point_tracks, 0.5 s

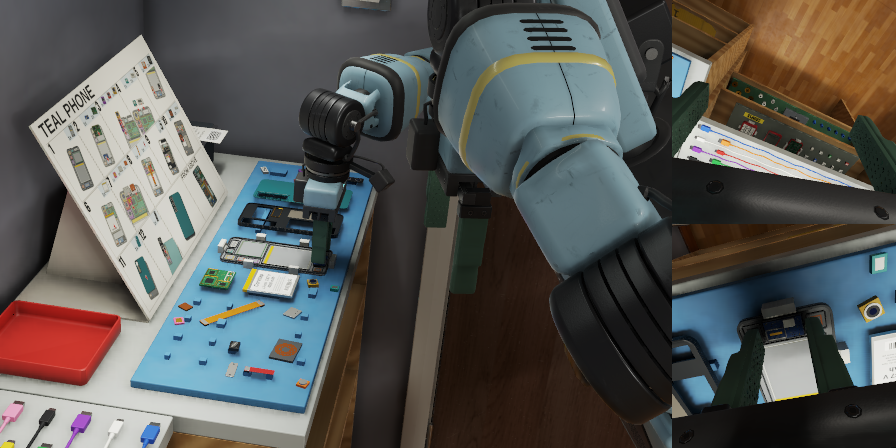R -22 36 1495, -8 89 45, -16 44 -89, 33. L 100 18 888, -7 89 45, 10 46 -88, 110. Base. Camera 744, 7 -89 -45
0: (326.3, 174.0, 1.441)
1: (323.2, 239.3, 1.519)
2: (317.1, 255.7, 1.471)
10: (465.5, 116.6, 0.834)
11: (463.9, 281.0, 0.830)
12: (434.2, 211.0, 0.945)
base: (0.000, 0.000, 0.000)

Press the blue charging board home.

0: (326.3, 174.7, 1.441)
1: (321.3, 244.8, 1.504)
2: (319.0, 251.1, 1.486)
10: (465.7, 116.6, 0.834)
11: (464.1, 280.9, 0.830)
12: (434.4, 211.0, 0.945)
